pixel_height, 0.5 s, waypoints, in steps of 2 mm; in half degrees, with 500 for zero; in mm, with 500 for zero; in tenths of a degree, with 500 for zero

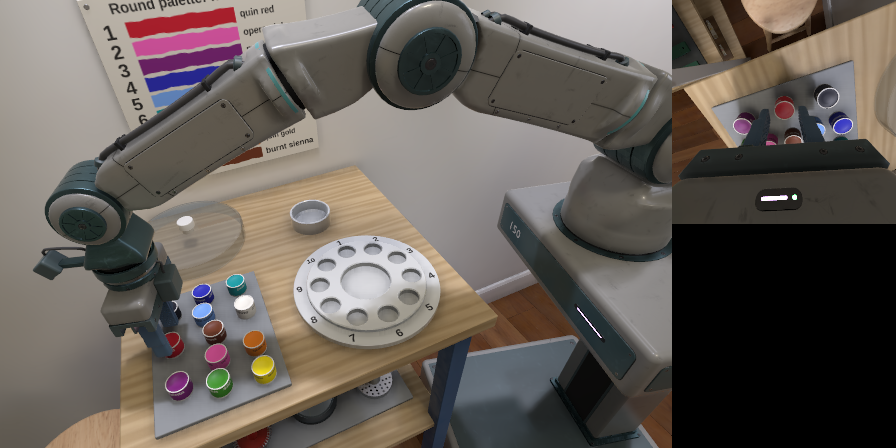R -264 446 331, 0 100 0, -15 0 99, 39. Base. Camera 1317, -4 63 78, 100 6 0

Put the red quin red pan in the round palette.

R169339427500500500500 B500500500
